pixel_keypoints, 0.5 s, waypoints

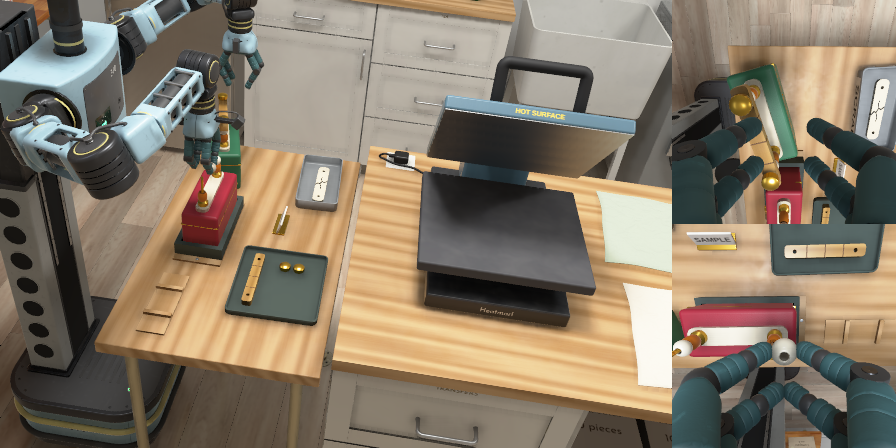R -285 -130 1501, -7 79 61, -13 60 -79, 16, tips 18 -16 131, 19 16 131, -19 6 128, -19 -7 128. L -245 -371 1787, -9 78 62, 99 15 -5, 35, tips 18 26 131, 19 -25 131, -19 -25 131, -19 25 131. Base. Camera 1090, 9 -78 -61

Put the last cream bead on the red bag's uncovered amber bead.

R351331511355400507352408515t500506498i500489496m500497499r500503499 L404216500t500499500i500500500m500501500r500500500 B500500500
